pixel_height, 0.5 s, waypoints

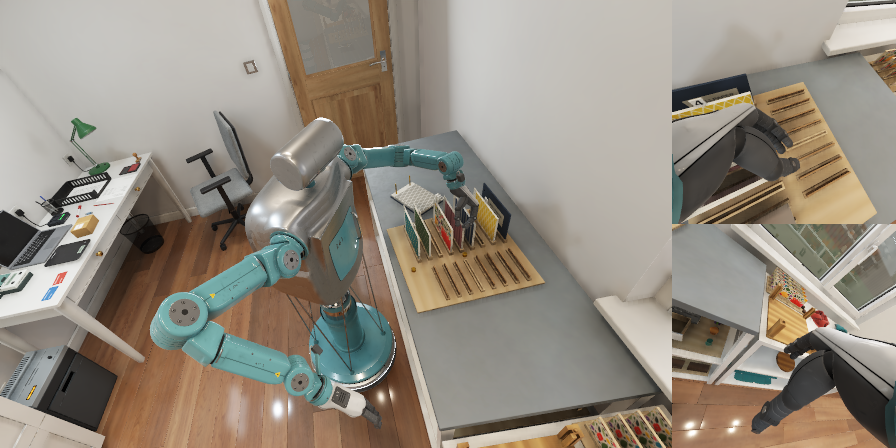R -136 913 266, 0 100 0, 93 0 -38, 96, tips 15 -12 123, 21 106 124, 4 106 125. L 282 883 840, -39 69 -61, -85 -53 -6, 18, tips 15 -30 124, 21 -63 125, 4 -64 125. Base. Camera 1076, -14 68 72, 98 20 0

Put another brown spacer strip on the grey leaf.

R355410163500500500500 L463254109553508463499t500500500 B500500500
